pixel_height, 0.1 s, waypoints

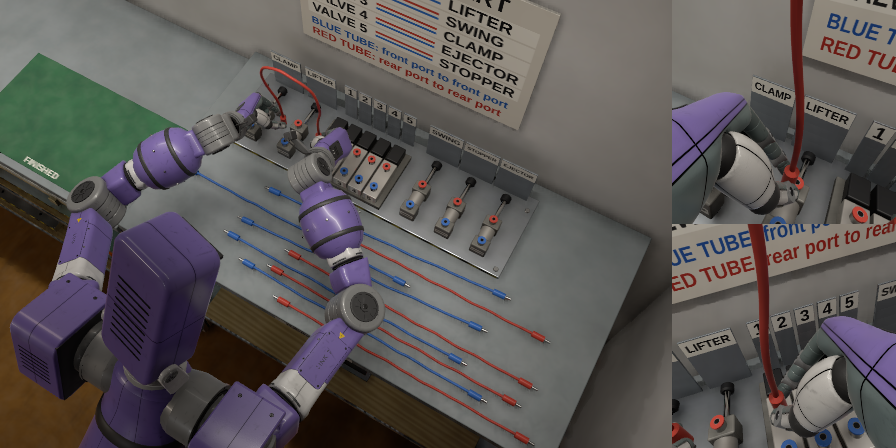R -75 1352 877, -37 73 58, 86 4 50, 1, tips 11 35 124, 16 57 125, 7 45 62, -10 44 55. L -167 1353 930, 67 73 11, 16 0 -99, 1, tips 12 -34 124, 16 -57 126, 7 -45 63, -10 -44 56. Base. Camera 1482, -3 90 44, 100 3 0

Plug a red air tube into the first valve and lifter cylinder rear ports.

R328127110499502500499t506524491i504478490m500500500r500500500 L293111109500493501499t505476491i505524489m500500500r500501500 B500500500
